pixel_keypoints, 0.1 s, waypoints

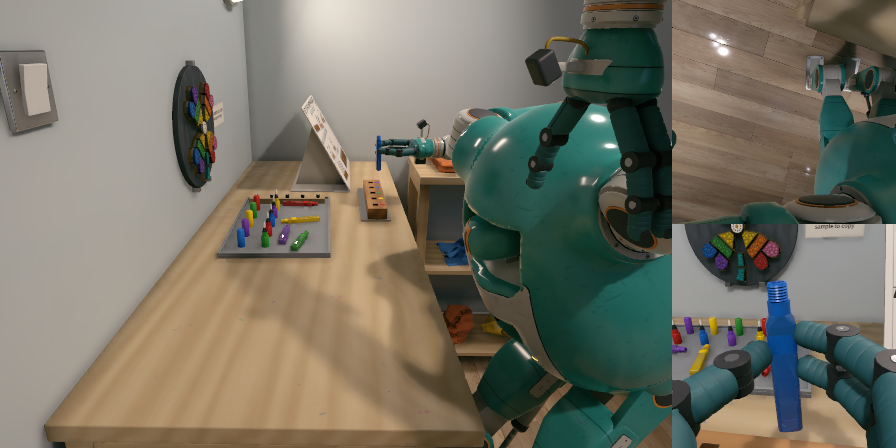R 133 -215 1378, -99 5 -13, -13 -37 92, 12, tips 0 -15 145, 12 13 146, -12 14 146. L 237 -27 452, 0 94 35, -25 -34 91, 126, tips 0 75 145, 12 -74 147, -12 -74 147. Base. Camera 441, 0 -94 -35

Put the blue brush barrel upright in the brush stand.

R591384505552386519550383511t500514493i500487495m500488495 L773256500699426500812493500 B500500500
